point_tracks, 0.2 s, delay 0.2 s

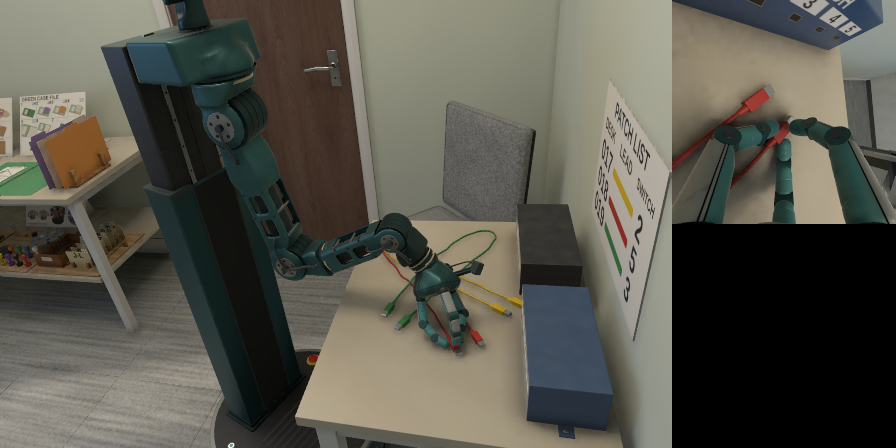R 234 229 983, 25 93 -25, -81 7 -58, 16, tips 0 -16 152, 14 8 152, -15 9 153. Base. Camera 744, -14 -85 -50
0: (433.5, 279.7, 1.013)
1: (457.7, 335.6, 0.994)
2: (445.6, 339.2, 0.973)
3: (0.000, -0.016, 0.152)
4: (0.014, 0.008, 0.152)
5: (-0.015, 0.009, 0.153)
base: (0.000, 0.000, 0.000)

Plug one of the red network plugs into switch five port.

0: (433.7, 280.1, 1.013)
1: (455.2, 336.8, 0.989)
2: (448.5, 338.8, 0.978)
3: (0.000, -0.004, 0.146)
4: (-0.003, -0.001, 0.143)
5: (0.002, -0.001, 0.143)
